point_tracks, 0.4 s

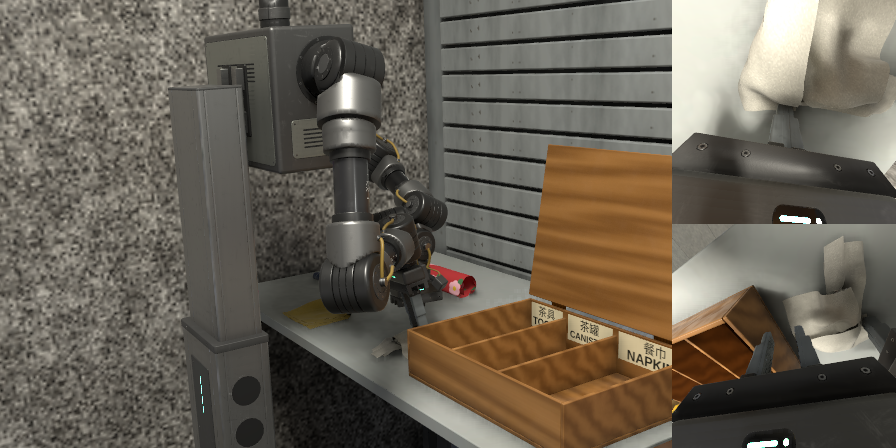R 172 203 1632, 29 95 13, -29 -4 96, 30. L 189 249 1800, 6 98 18, -93 12 -35, 0. Base. Camera 639, -6 -98 -21
0: (401.6, 265.9, 1.617)
1: (422.3, 322.0, 1.608)
2: (412.9, 318.2, 1.656)
10: (414.7, 280.5, 1.778)
11: (413.1, 331.7, 1.796)
12: (420.9, 330.2, 1.803)
base: (0.000, 0.000, 0.000)

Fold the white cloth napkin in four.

0: (401.7, 265.9, 1.617)
1: (422.4, 322.0, 1.608)
2: (413.0, 318.2, 1.656)
10: (415.7, 280.8, 1.779)
11: (414.1, 332.0, 1.797)
12: (421.9, 330.6, 1.804)
